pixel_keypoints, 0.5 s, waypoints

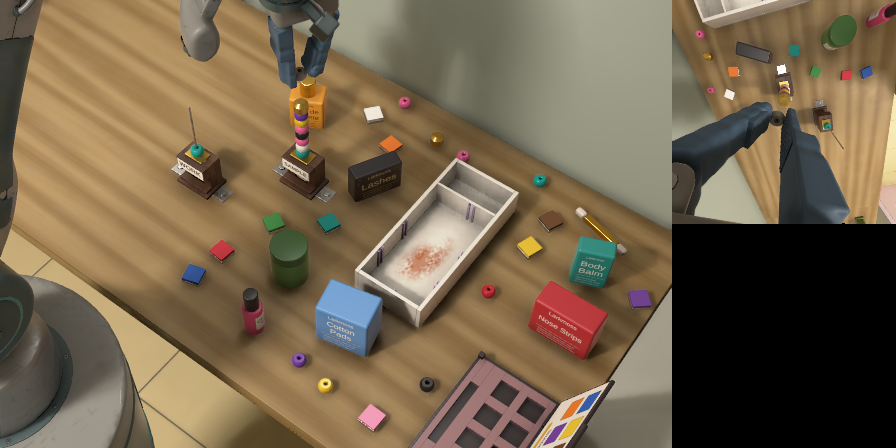R -56 -197 1332, 2 59 81, -92 33 -22, 16. Base. Camera 1176, 0 -59 -81

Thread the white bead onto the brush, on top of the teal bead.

R347161494371264493346270496 B500500500
